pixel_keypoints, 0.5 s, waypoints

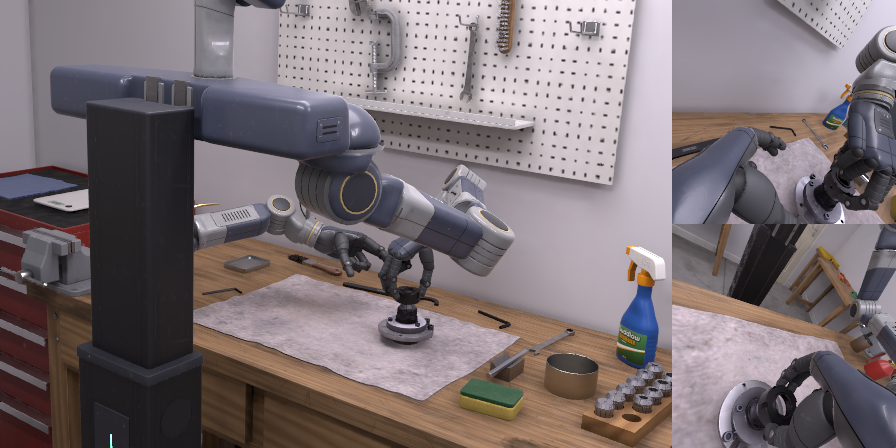R 144 134 1742, -4 96 26, -95 4 -31, 42, tips 15 18 124, 24 75 125, 6 75 125, -10 43 56, -22 41 51. L 72 93 1836, 49 66 -57, -81 11 -57, 93, tips 15 7 124, 24 -101 125, 7 -101 125, -10 -40 66, -22 -39 59. Base. Camera 677, 4 -97 -26

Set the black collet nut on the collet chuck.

R574518501580603499559606502t503530492i498485497m500486496r500500500l501500500 L505508500t500500500m500500500r500500500l500500500 B500500500
